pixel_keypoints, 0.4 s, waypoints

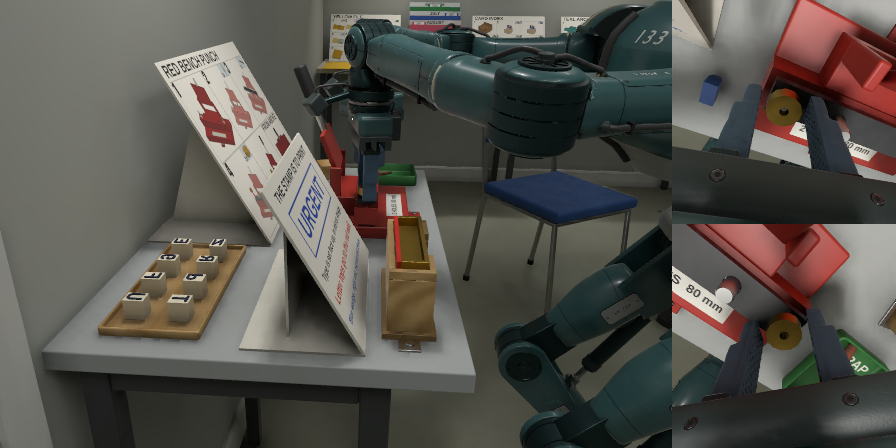R 61 -122 1004, -1 92 38, -76 -26 60, 36. L 48 -55 841, -1 92 38, -11 -38 92, 36. Base. Camera 1126, 1 -93 -38

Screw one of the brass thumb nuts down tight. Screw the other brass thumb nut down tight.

R534301500546399522517401478 L532329499514441485546450515 B500500500
